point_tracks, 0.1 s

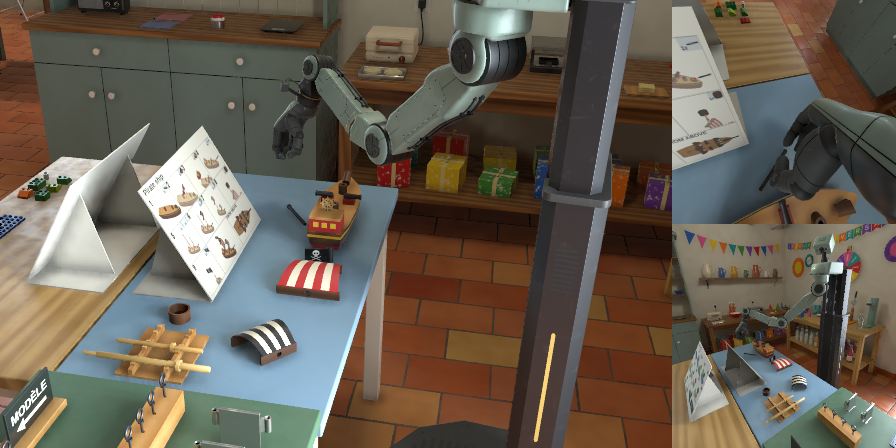R -132 -173 2110, -2 100 -5, -55 3 83, 9, tips 22 35 128, 24 74 130, 8 52 90, -14 48 80. Base. Camera 963, 1 -89 -45
0: (287.3, 115.4, 2.116)
1: (289.1, 158.7, 2.098)
2: (283.7, 159.8, 2.123)
3: (0.022, 0.035, 0.128)
4: (0.024, 0.074, 0.130)
5: (0.008, 0.052, 0.090)
6: (-0.014, 0.048, 0.080)
base: (0.000, 0.000, 0.000)

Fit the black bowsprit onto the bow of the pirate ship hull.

0: (284.5, 118.5, 2.111)
1: (291.3, 162.1, 2.101)
2: (284.2, 163.2, 2.120)
3: (0.022, 0.036, 0.129)
4: (0.024, 0.076, 0.130)
5: (0.008, 0.052, 0.089)
6: (-0.014, 0.049, 0.080)
